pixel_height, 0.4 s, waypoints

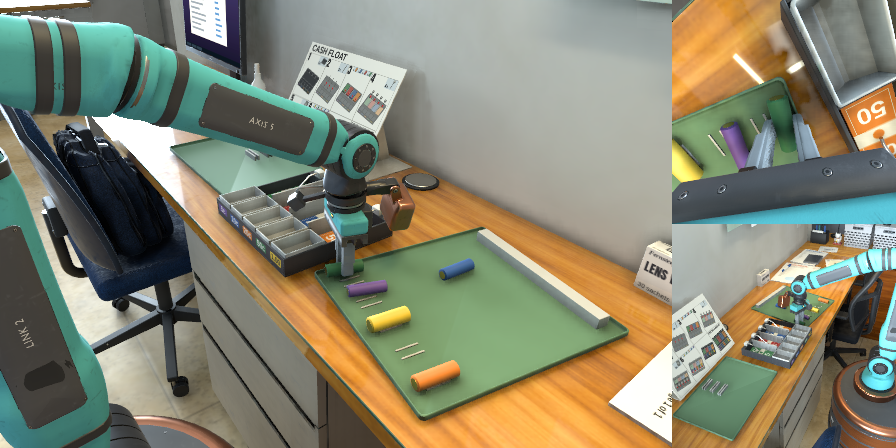R 16 535 779, 0 100 0, -28 0 96, 24. Camera 561, 0 50 87, 100 0 0

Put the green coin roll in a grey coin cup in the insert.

R343259035500500500476
